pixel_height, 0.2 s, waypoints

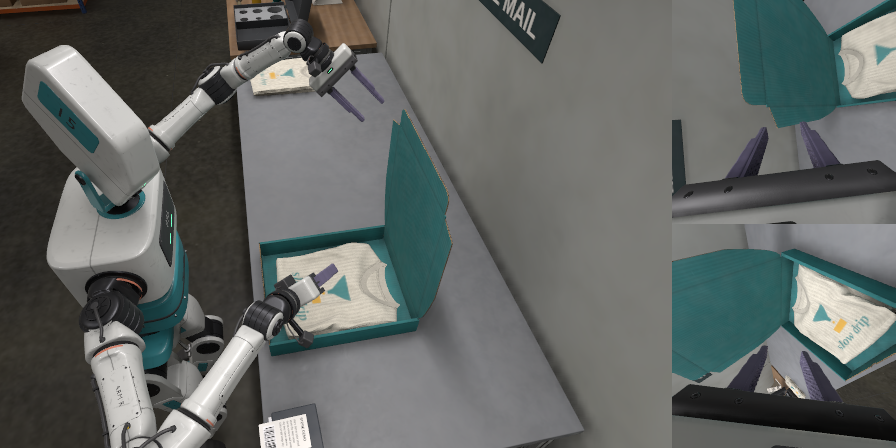R -29 883 620, 40 51 76, -74 67 -5, 60. L 96 675 1022, 71 70 -11, -70 69 -17, 60. Base. Camera 1181, 1 75 67, 100 -1 0

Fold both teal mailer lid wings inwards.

R321275298501500500500 L370106505501503499500 B500500500
